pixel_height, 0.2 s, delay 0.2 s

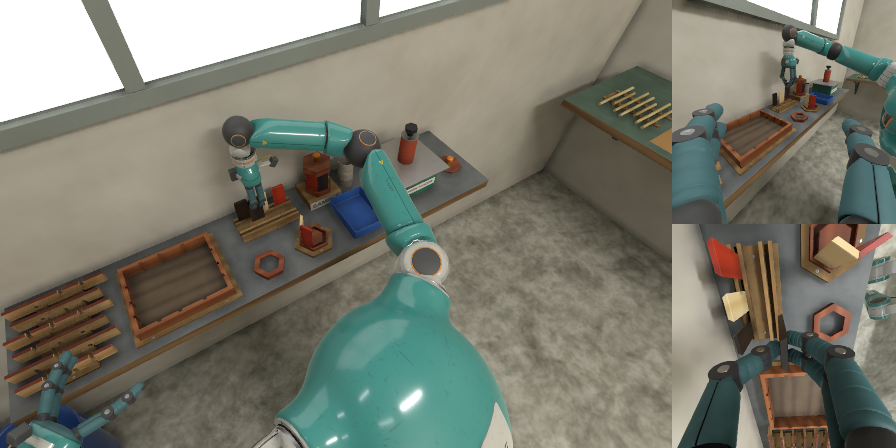R -228 771 695, -1 100 -1, 51 0 -86, 1, tips 0 -10 144, 12 8 146, -12 8 147. L -420 686 199, 32 7 94, 94 4 -33, 126, tips 0 75 145, 12 -74 147, -12 -74 147. Base. Camera 937, 0 78 62, 100 0 0

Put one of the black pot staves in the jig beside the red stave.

R277194217498499499499t500530481i500476486m500474485 B500500500
